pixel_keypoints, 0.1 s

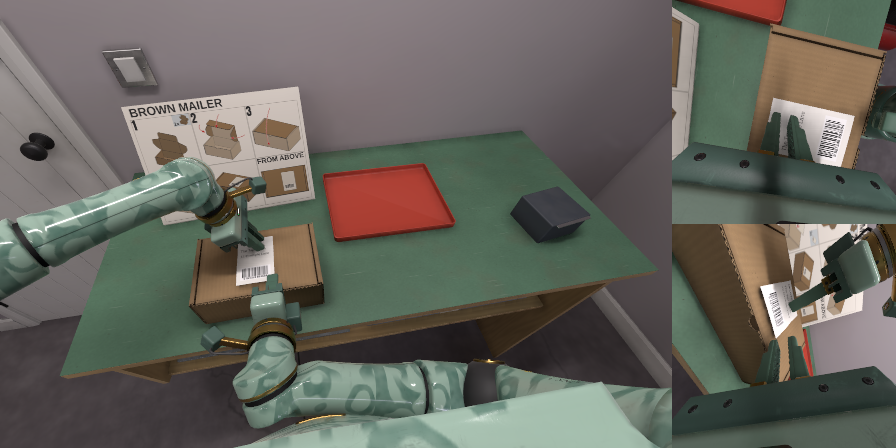R -117 115 558, -17 -43 89, -7 -89 -44, 13. L -169 39 639, 32 50 80, 18 80 -57, 12. Base. Camera 635, 0 -63 -78

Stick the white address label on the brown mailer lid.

R468638517465582514463561514 L384479479420536477420514484
